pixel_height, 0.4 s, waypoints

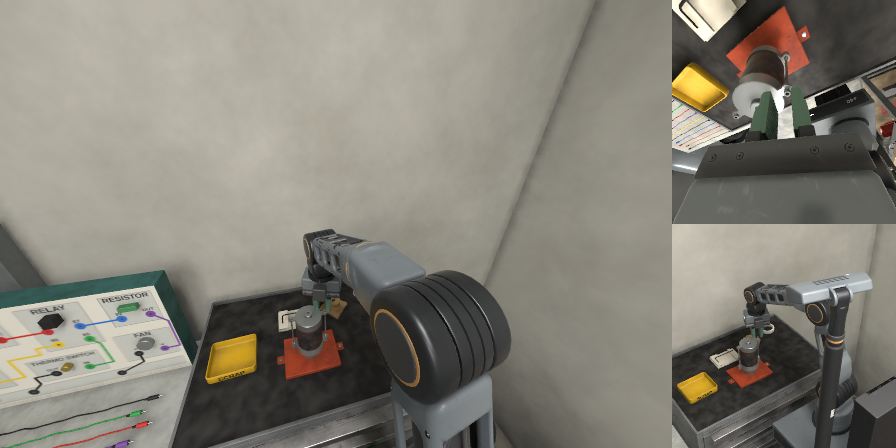R -35 474 447, 0 100 -1, 99 0 -12, 20. Base. Camera 673, 0 46 89, 100 0 0

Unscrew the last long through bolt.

R312303208500598499500 B500500500
